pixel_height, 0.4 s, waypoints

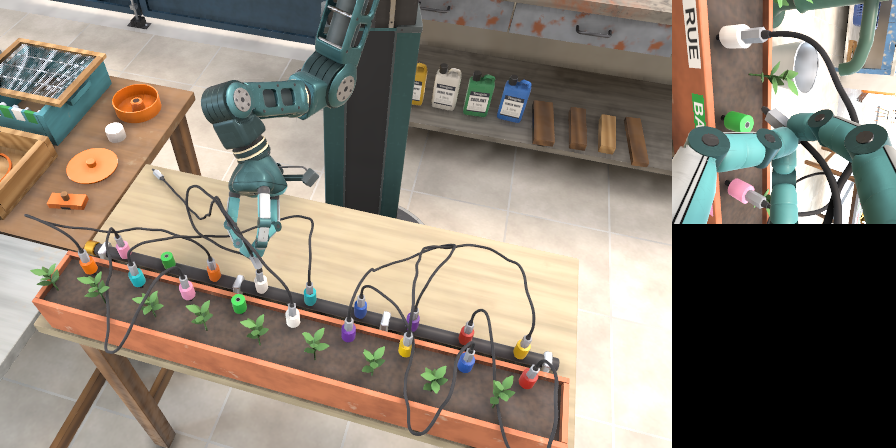R -132 763 562, 0 56 -83, -61 -66 -44, 0, tips 0 2 144, 10 6 151, -10 6 151. Base. Camera 982, 0 78 63, 100 0 0

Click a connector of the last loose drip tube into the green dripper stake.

R236275189522487530552t500523479i456475446m543475447 B500500500
